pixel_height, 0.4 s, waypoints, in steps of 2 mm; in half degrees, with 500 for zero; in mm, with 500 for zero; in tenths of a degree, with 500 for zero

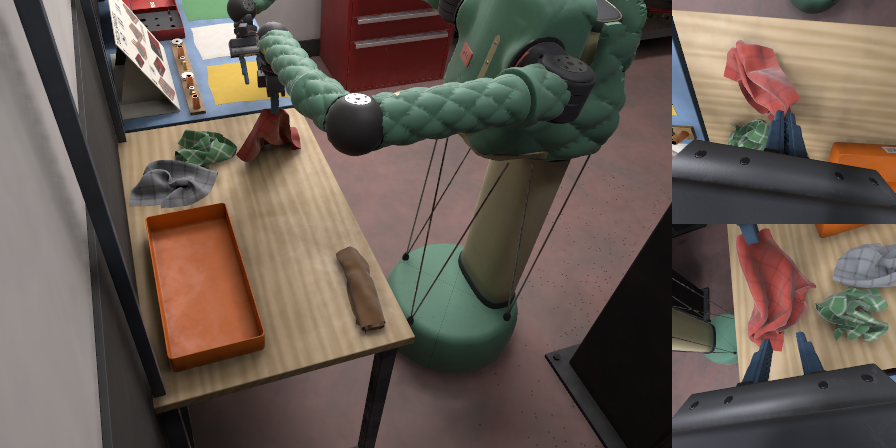R -196 981 1546, 20 76 -62, -95 0 -31, 34. L -122 963 1376, -1 100 0, 16 1 -99, 3. Base. Camera 2011, 4 72 70, 100 -5 0

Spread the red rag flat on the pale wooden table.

R255081514493500497500 L276097550500530500503 B500500500
